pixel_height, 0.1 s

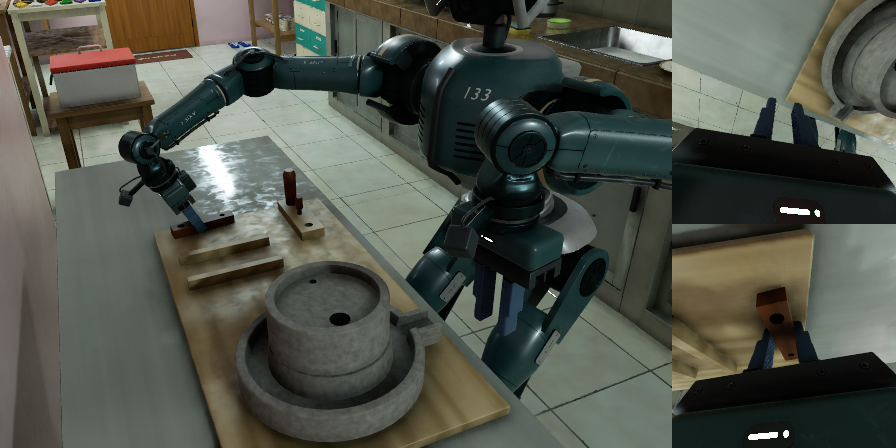R -314 605 1124, 37 91 20, -49 0 87, 27. L 163 413 534, 1 100 0, -56 1 83, 23. Base. Camera 637, -1 48 88, 100 3 0

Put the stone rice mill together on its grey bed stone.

R196220038500500500473
